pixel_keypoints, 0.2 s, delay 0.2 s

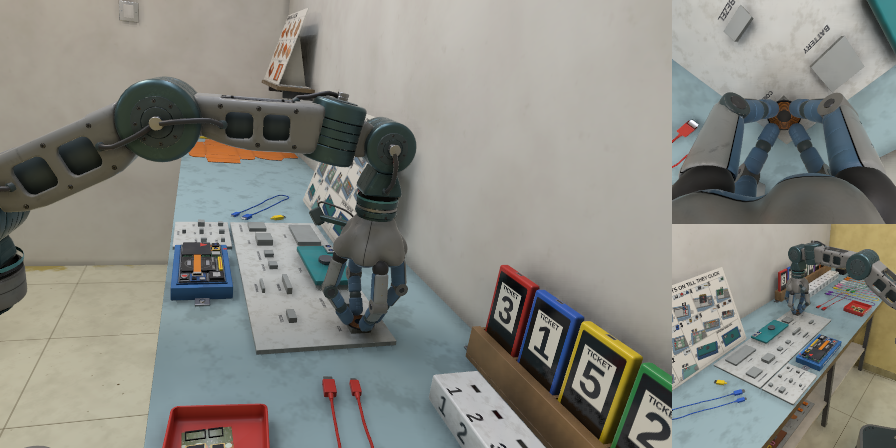R 40 137 724, -11 94 31, 96 1 29, 25, tips 0 -22 158, 22 0 158, 0 22 158, -22 0 158. Camera 389, 11 -94 -31

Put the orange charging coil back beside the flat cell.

R535513495517621498534620492t500504499i494500498m500495498r505500498
